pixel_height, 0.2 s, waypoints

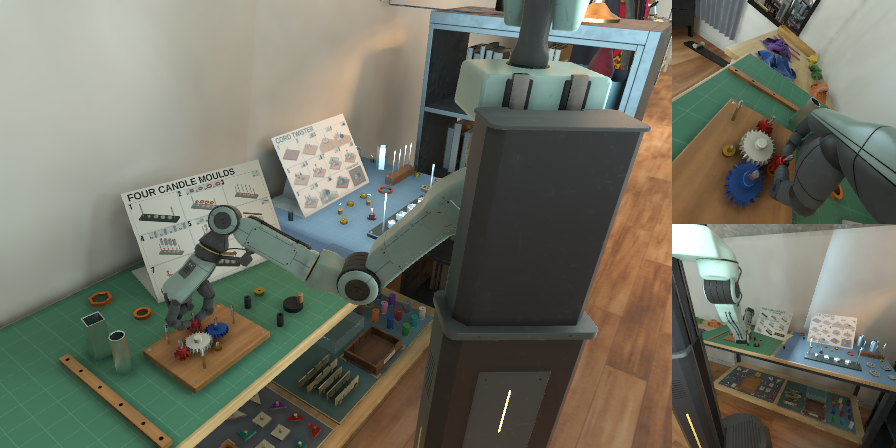R -318 773 917, 0 100 0, -74 0 -68, 5, tips 23 38 129, 25 70 130, 8 54 76, -13 51 68. Base. Camera 821, 1 47 88, 100 -3 0

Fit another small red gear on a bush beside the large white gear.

R191324043500500500495t500507497i501493496m500500500r500499500 B500500500
